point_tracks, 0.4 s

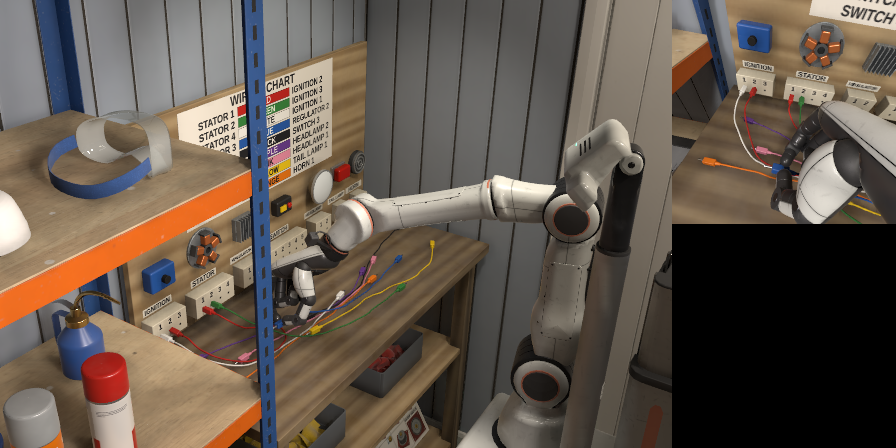R -115 214 1637, -20 98 5, -74 -18 65, 0, tips 23 53 154, 26 80 157, 9 64 89, -14 61 79, -31 60 72. Base. Camera 1011, 1 -89 -45
0: (291.6, 268.8, 1.632)
1: (283.8, 325.6, 1.631)
2: (277.2, 323.1, 1.644)
3: (0.023, 0.053, 0.154)
4: (0.026, 0.080, 0.157)
5: (0.009, 0.064, 0.089)
6: (-0.014, 0.061, 0.079)
7: (-0.031, 0.060, 0.072)
base: (0.000, 0.000, 0.000)

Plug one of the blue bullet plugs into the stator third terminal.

0: (281.0, 266.8, 1.645)
1: (265.2, 321.2, 1.647)
2: (262.2, 318.2, 1.665)
3: (0.028, 0.074, 0.143)
4: (0.029, 0.060, 0.145)
5: (0.009, 0.064, 0.090)
